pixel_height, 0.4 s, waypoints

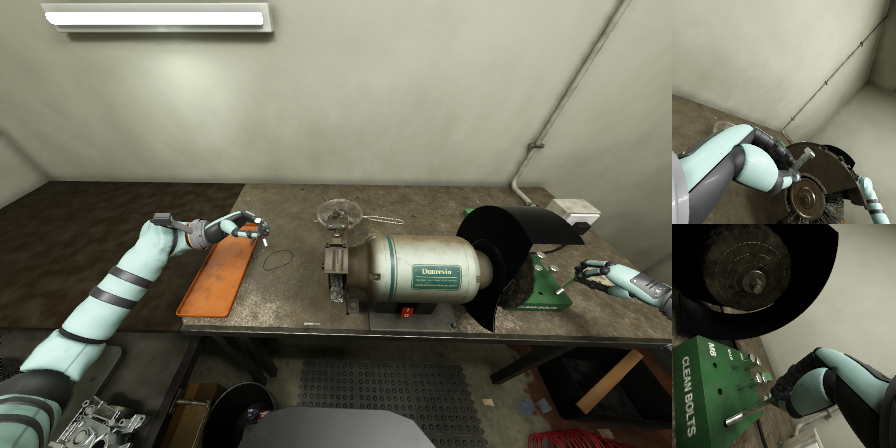R 548 430 281, 1 83 56, -49 -48 73, 0, tips 12 35 103, 17 41 104, 3 50 107. L -159 332 332, 90 1 -44, -44 0 -90, 3, tips 14 -32 104, 19 -47 105, 4 -48 105. Base. Head 2 40. Camera 551, 0 68 73, 100 0 0

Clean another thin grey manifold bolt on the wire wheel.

R581278121t502510496i500495498m501493497 L259231218500500500497t502488496i498509496m500503499 B500500500
